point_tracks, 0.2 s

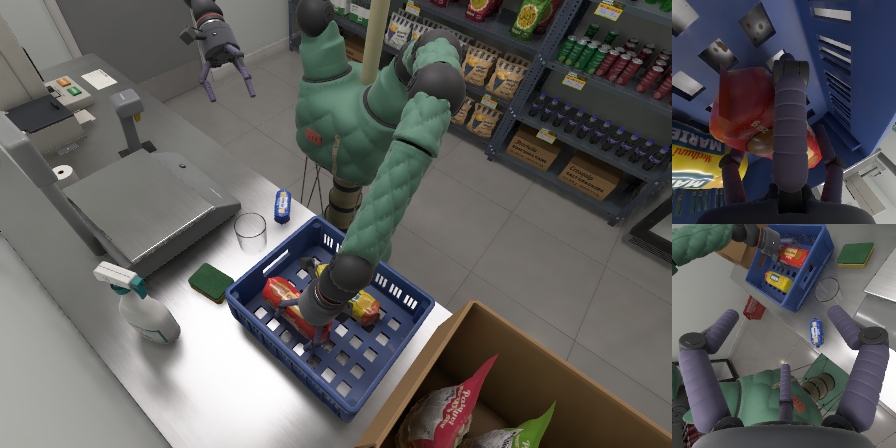R -221 -297 817, 37 93 1, -92 37 -9, 102. L -80 223 802, -44 58 68, -59 39 -71, 95. Camera 832, 8 -61 -79
0: (217.6, 42.4, 0.816)
1: (262.8, 83.0, 0.823)
2: (211.7, 101.1, 0.812)
10: (321.4, 299.8, 0.720)
11: (281.0, 339.3, 0.761)
12: (315.4, 309.0, 0.843)

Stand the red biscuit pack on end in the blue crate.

0: (217.6, 42.4, 0.816)
1: (262.8, 82.9, 0.823)
2: (211.7, 101.0, 0.812)
10: (323.3, 296.2, 0.708)
11: (286.2, 332.8, 0.758)
12: (313.4, 309.0, 0.822)
